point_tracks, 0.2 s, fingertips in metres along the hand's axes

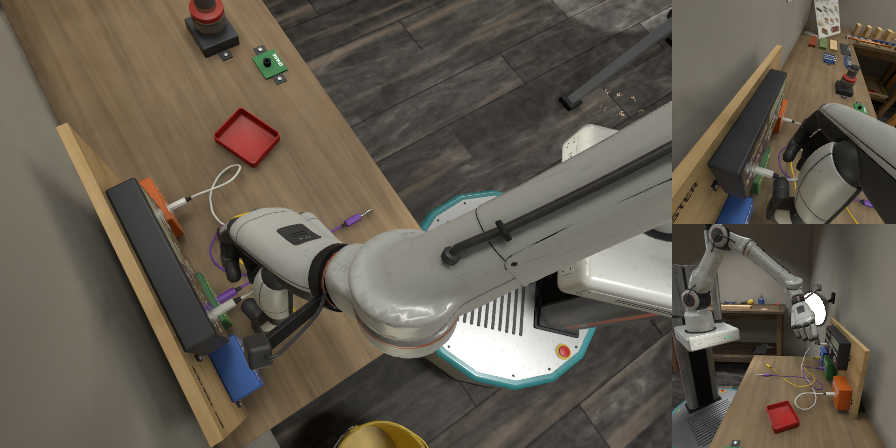R -126 94 566, -40 55 73, -48 -81 35, 13, tips 24 42 154, 25 91 156, 9 62 105, -14 57 93, -31 55 84. Base. Camera 745, 9 -33 -94
0: (265.6, 247.5, 0.478)
1: (245.5, 303.8, 0.561)
2: (235.8, 282.6, 0.572)
3 thumb: (0.024, 0.042, 0.154)
4 index: (0.025, 0.091, 0.156)
5 middle: (0.009, 0.062, 0.105)
6 ring: (-0.014, 0.057, 0.093)
7 little: (-0.031, 0.055, 0.084)
base: (0.000, 0.000, 0.000)

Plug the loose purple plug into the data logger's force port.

0: (276.2, 232.6, 0.485)
1: (259.6, 291.5, 0.568)
2: (248.0, 275.0, 0.577)
3 thumb: (0.025, 0.046, 0.153)
4 index: (0.025, 0.087, 0.155)
5 middle: (0.009, 0.062, 0.104)
6 ring: (-0.014, 0.057, 0.092)
7 little: (-0.030, 0.055, 0.083)
